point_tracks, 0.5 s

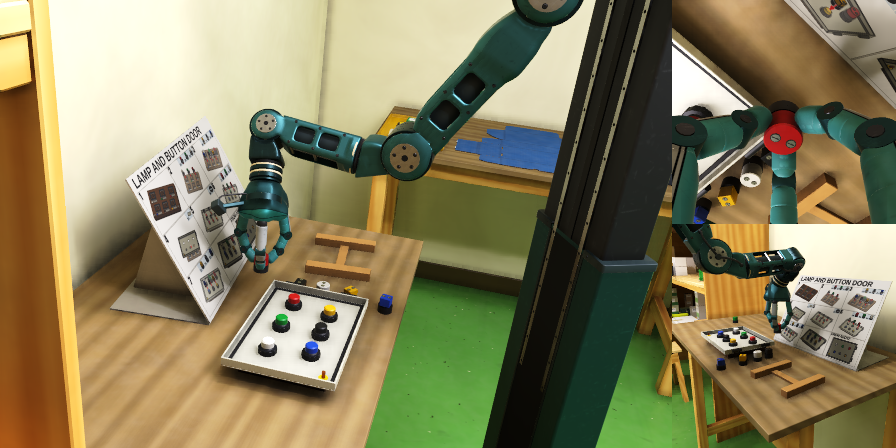R -143 64 1276, -9 90 42, -3 -43 90, 20, tips 0 -19 152, 15 9 152, -16 9 152. Base. Camera 696, 9 -90 -42
0: (263.3, 199.2, 1.225)
1: (259.6, 261.7, 1.258)
2: (261.0, 251.8, 1.294)
3: (0.000, -0.019, 0.152)
4: (0.015, 0.009, 0.152)
5: (-0.016, 0.009, 0.152)
base: (0.000, 0.000, 0.000)

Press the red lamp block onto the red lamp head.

0: (296.7, 206.8, 1.172)
1: (289.4, 269.8, 1.211)
2: (295.2, 264.1, 1.233)
3: (0.000, 0.007, 0.137)
4: (-0.016, -0.010, 0.127)
5: (0.015, -0.008, 0.128)
